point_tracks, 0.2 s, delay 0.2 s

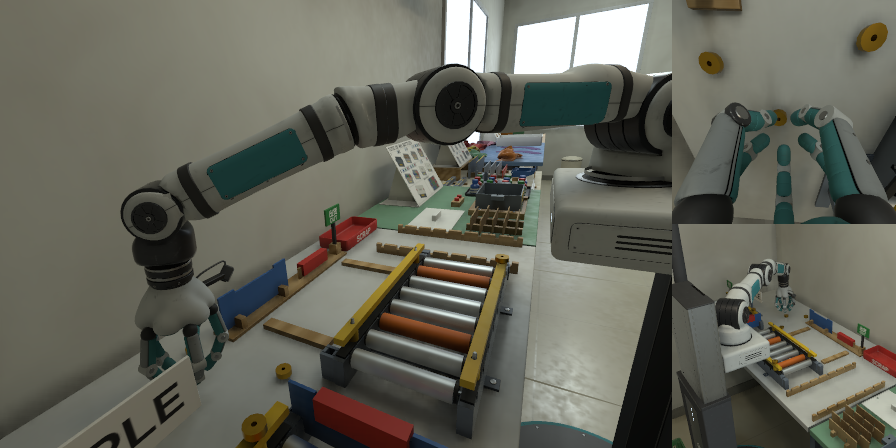R -230 221 514, 1 95 31, 12 30 -95, 37, tips 0 -27 146, 25 -8 147, 16 22 147, -15 21 146, -26 -8 146. Base. Camera 421, -8 -95 -31
0: (174.0, 297.2, 0.478)
1: (192.0, 353.1, 0.541)
2: (180.8, 379.5, 0.487)
3: (0.000, -0.027, 0.146)
4: (0.025, -0.008, 0.147)
5: (0.016, 0.022, 0.147)
6: (-0.015, 0.021, 0.146)
7: (-0.026, -0.008, 0.146)
base: (0.000, 0.000, 0.000)

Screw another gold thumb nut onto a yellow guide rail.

0: (173.2, 301.8, 0.480)
1: (188.9, 357.5, 0.543)
2: (181.7, 383.6, 0.489)
5: (0.015, 0.021, 0.146)
6: (-0.016, 0.021, 0.146)
7: (-0.025, -0.008, 0.146)
